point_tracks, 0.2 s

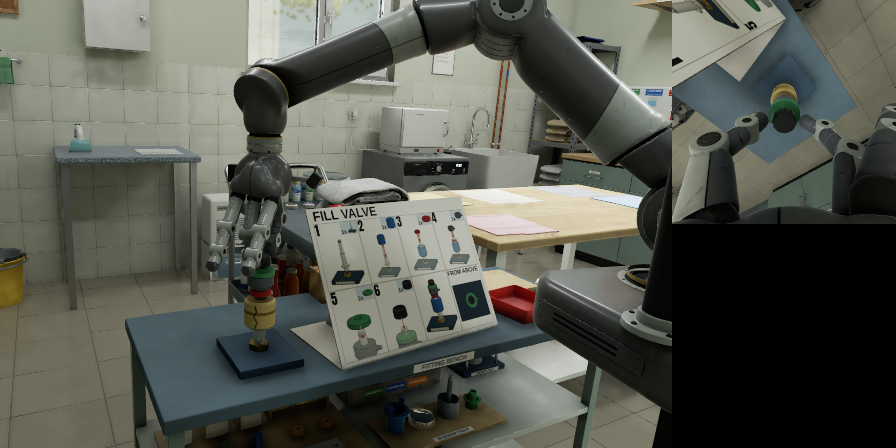R -130 50 946, -5 97 23, -28 21 -94, 42, tips 0 -34 176, 30 124 158, 0 31 178, -30 123 159. Camera 1259, 5 -97 -23
0: (262.9, 184.2, 0.918)
1: (268.3, 246.8, 0.976)
2: (254.1, 255.9, 0.917)
3: (0.000, -0.034, 0.176)
4: (0.030, 0.124, 0.158)
5: (0.000, 0.031, 0.178)
6: (-0.030, 0.123, 0.159)

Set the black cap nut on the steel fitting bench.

0: (262.6, 184.3, 0.918)
1: (274.3, 248.3, 0.969)
2: (247.4, 254.6, 0.923)
3: (0.000, -0.035, 0.176)
4: (0.030, 0.124, 0.157)
6: (-0.030, 0.125, 0.157)
